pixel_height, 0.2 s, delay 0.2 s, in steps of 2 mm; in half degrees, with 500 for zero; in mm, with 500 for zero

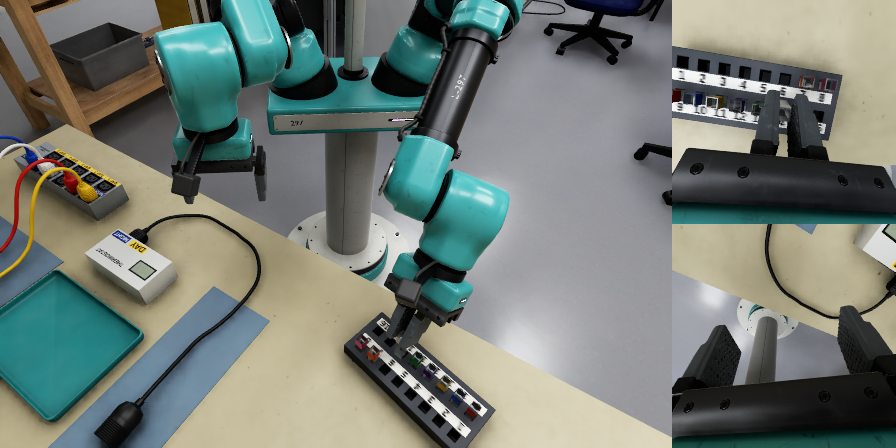R -159 419 466, 0 100 0, -100 0 -7, 94. L 98 526 291, -36 82 -44, -69 8 72, 12. Camera 1412, 1 73 69, 100 -1 0

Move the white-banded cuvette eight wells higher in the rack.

R225187496 L406329441497500500488
